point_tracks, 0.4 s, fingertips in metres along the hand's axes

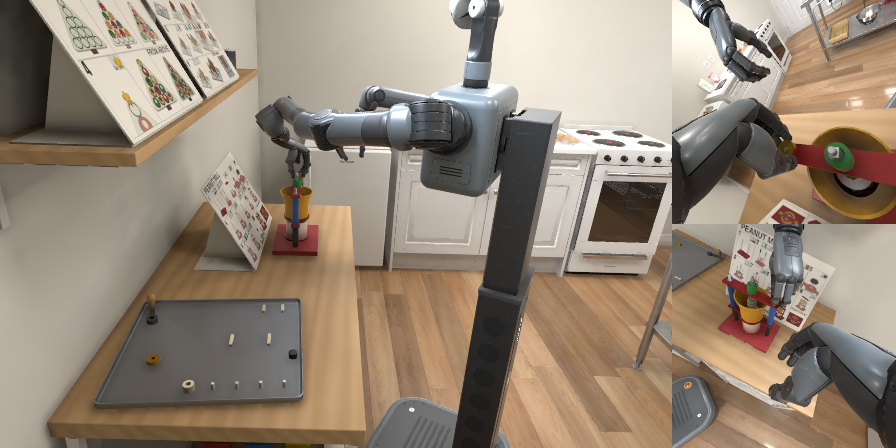R 63 -249 1754, 18 97 13, -98 18 4, 40, tips 17 18 124, 26 75 125, 6 75 124, -15 75 121. L -130 -176 1679, -3 91 40, -77 24 -59, 21, tips 17 -26 124, 25 -63 125, 6 -63 124, -14 -43 56. Base. Camera 739, 3 -92 -40
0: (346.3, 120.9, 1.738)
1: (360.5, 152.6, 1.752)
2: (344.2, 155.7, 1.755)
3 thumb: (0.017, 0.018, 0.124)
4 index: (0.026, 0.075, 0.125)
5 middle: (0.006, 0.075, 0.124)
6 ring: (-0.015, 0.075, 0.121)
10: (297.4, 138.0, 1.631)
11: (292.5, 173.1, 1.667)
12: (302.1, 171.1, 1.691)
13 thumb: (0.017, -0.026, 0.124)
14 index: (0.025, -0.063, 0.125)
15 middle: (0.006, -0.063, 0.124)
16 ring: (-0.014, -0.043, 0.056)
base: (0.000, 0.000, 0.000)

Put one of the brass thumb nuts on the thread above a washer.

0: (346.5, 120.9, 1.739)
1: (360.6, 152.6, 1.753)
2: (344.3, 155.7, 1.755)
5 middle: (0.006, 0.074, 0.124)
6 ring: (-0.015, 0.076, 0.121)
10: (297.7, 137.5, 1.631)
11: (294.1, 173.4, 1.660)
12: (300.8, 170.1, 1.698)
13 thumb: (0.017, -0.023, 0.124)
14 index: (0.025, -0.066, 0.125)
15 middle: (0.006, -0.066, 0.125)
16 ring: (-0.013, -0.043, 0.056)
base: (0.000, 0.000, -0.001)
